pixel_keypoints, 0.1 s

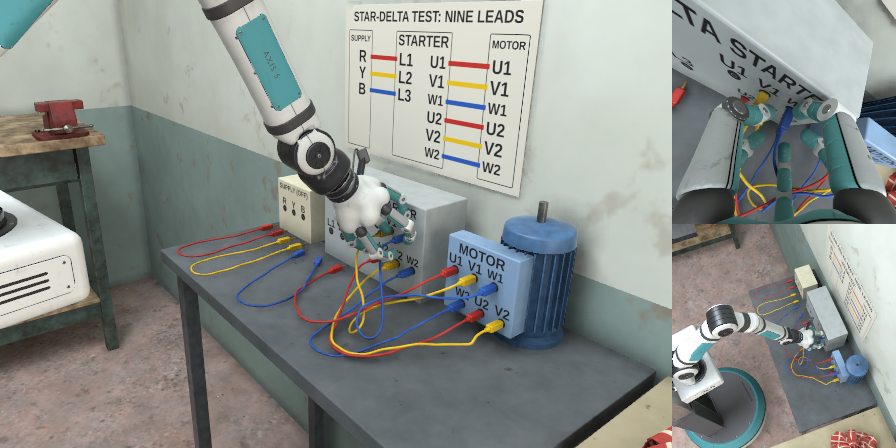R 100 24 983, 58 54 61, 34 52 -78, 44, tips 0 -30 146, 29 -9 147, 18 24 147, -17 25 146, -33 -9 148. Base. Camera 493, 0 -94 -35

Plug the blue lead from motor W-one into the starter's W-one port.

R515457494544499497561531492t500500500i510497502m499499500r501499500l503500499 B500500500
